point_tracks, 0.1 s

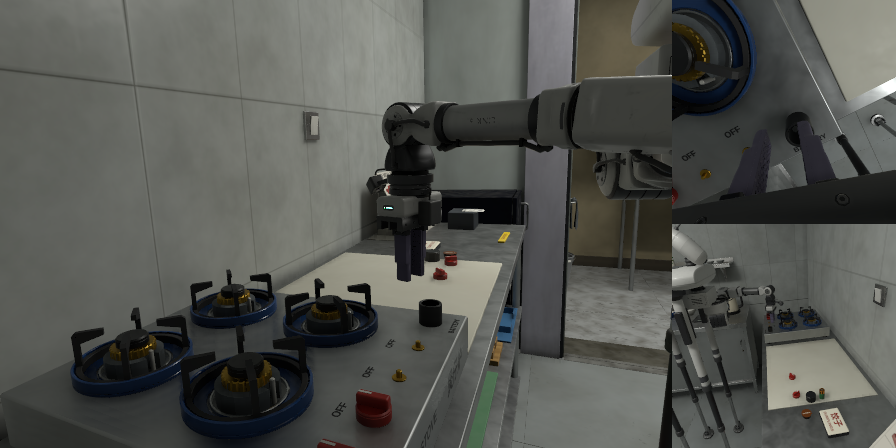R 118 73 674, 4 99 17, 69 -15 71, 28. Base. Camera 372, -5 -98 -18
0: (409.2, 193.7, 0.654)
1: (401.1, 273.0, 0.657)
2: (418.1, 266.2, 0.691)
base: (0.000, 0.000, 0.000)

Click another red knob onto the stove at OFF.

0: (414.0, 195.6, 0.705)
1: (406.4, 269.0, 0.710)
2: (423.4, 262.9, 0.742)
